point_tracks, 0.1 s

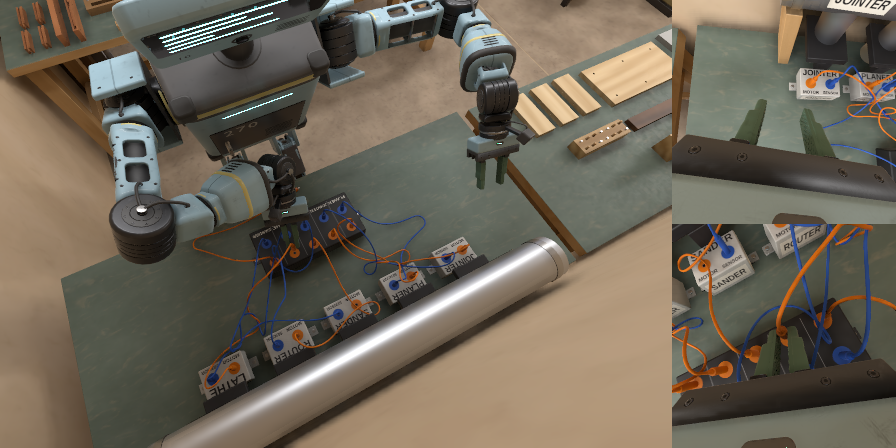R -115 52 881, 12 86 50, -98 18 -9, 11. L 396 -109 850, 16 85 50, -96 26 -12, 44. Base. Camera 935, 2 -39 -92
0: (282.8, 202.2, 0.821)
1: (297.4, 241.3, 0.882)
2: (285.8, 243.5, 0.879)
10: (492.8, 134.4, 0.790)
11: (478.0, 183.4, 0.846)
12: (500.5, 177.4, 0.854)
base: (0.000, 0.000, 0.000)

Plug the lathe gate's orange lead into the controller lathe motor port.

0: (282.4, 204.2, 0.831)
1: (294.9, 243.1, 0.892)
2: (287.6, 244.5, 0.890)
10: (492.6, 134.7, 0.791)
11: (477.8, 183.6, 0.847)
12: (500.3, 177.6, 0.855)
